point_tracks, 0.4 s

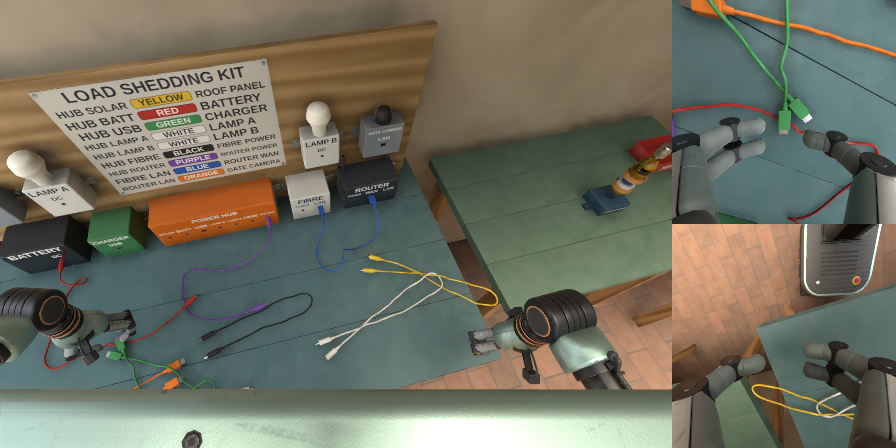R 338 262 706, 0 52 85, -100 0 0, 37, tips 0 -27 130, 12 26 131, -12 26 131. L -501 264 745, 0 53 85, -80 50 -32, 36, tips 0 27 130, 12 -26 130, -12 -26 130. Base. Head 0 58. Camera 817, 0 -52 -85
0: (521.3, 332.5, 0.604)
1: (507.3, 345.9, 0.706)
2: (480.8, 346.0, 0.706)
3: (0.000, -0.027, 0.130)
4: (0.012, 0.026, 0.131)
5: (-0.012, 0.026, 0.131)
10: (76.5, 326.4, 0.643)
11: (98.9, 348.3, 0.736)
12: (124.4, 332.8, 0.754)
13: (0.000, 0.027, 0.130)
14: (0.012, -0.026, 0.130)
15: (-0.012, -0.026, 0.130)
base: (0.000, 0.000, 0.000)
head: (0.001, 1.020)

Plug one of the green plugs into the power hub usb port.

0: (521.2, 332.4, 0.604)
1: (507.2, 345.8, 0.706)
2: (480.8, 345.8, 0.706)
5: (-0.012, 0.027, 0.131)
10: (81.9, 347.2, 0.623)
11: (106.7, 363.8, 0.719)
12: (128.1, 352.9, 0.731)
13: (0.000, 0.021, 0.129)
14: (0.012, -0.020, 0.130)
15: (-0.012, -0.020, 0.130)
head: (-0.001, 1.018)
